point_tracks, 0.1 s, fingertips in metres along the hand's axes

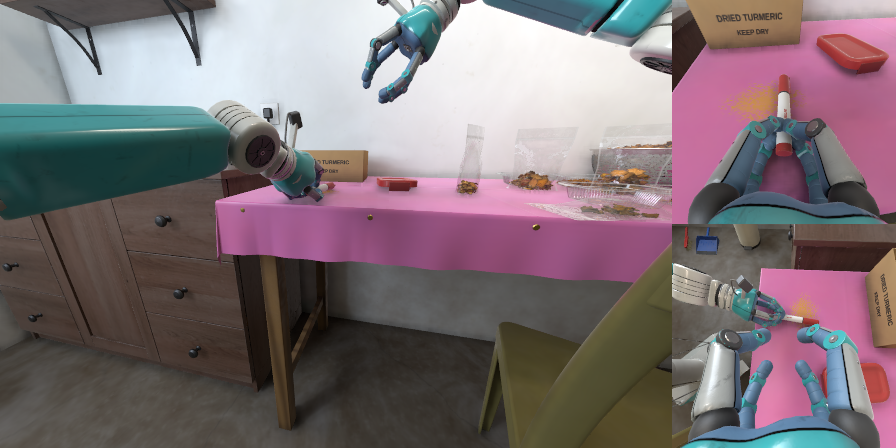R 75 -254 414, -65 68 33, 64 27 72, 42, tips 0 -28 123, 28 0 123, 0 28 123, -28 0 123. L -49 -82 479, 31 11 94, 76 -62 -18, 8, tips 0 5 122, 5 0 123, 0 -17 122, -17 0 122. Camera 91, 0 -95 -30
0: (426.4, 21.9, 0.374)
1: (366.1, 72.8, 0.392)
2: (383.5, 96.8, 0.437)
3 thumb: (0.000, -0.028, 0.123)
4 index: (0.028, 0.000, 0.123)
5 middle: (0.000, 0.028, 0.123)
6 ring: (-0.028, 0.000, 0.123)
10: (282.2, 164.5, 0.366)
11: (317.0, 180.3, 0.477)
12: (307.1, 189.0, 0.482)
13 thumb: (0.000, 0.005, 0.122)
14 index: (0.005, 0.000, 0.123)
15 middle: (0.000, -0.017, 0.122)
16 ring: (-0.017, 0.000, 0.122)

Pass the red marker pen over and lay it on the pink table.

0: (426.5, 21.5, 0.374)
1: (366.2, 72.4, 0.391)
2: (383.6, 96.6, 0.436)
4 index: (0.027, 0.000, 0.123)
10: (282.3, 164.3, 0.366)
11: (315.6, 181.4, 0.478)
12: (308.7, 187.5, 0.481)
13 thumb: (0.000, -0.007, 0.114)
14 index: (-0.017, 0.000, 0.107)
15 middle: (0.000, 0.003, 0.111)
16 ring: (0.003, 0.000, 0.111)
